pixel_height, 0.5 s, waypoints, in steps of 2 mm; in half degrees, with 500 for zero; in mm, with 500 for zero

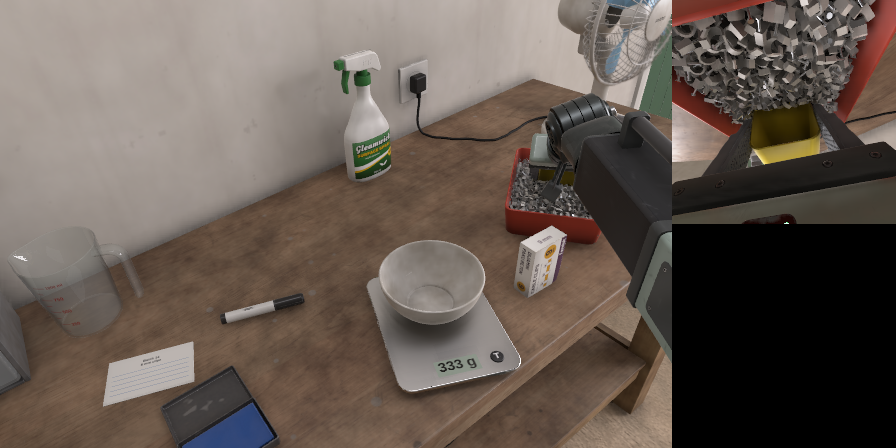R 358 518 778, 25 72 64, -93 1 36, 74. Camera 1462, -7 60 79, 99 11 0

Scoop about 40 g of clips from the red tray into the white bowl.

R556186462480505491481
